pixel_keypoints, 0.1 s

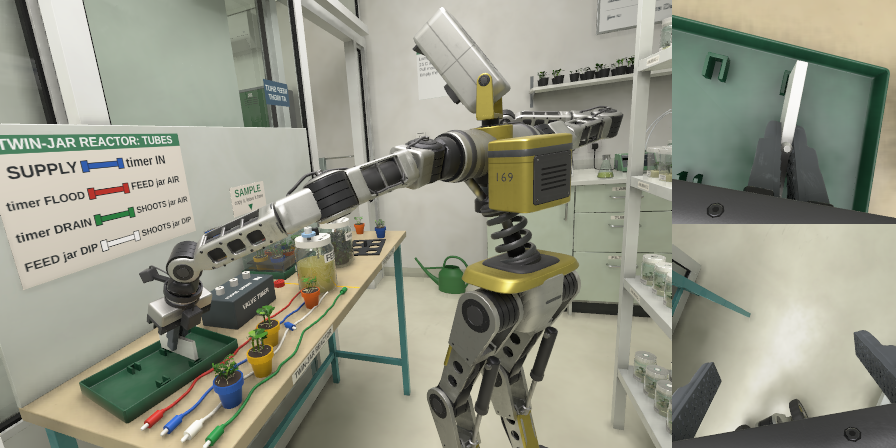R 595 -198 1388, 0 80 59, 97 -14 20, 110. L -335 247 753, -29 85 44, 55 -23 81, 7. Base. Camera 408, -10 -97 -21

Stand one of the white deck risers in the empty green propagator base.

R660379500 L347611502345672498337678506 B500500500
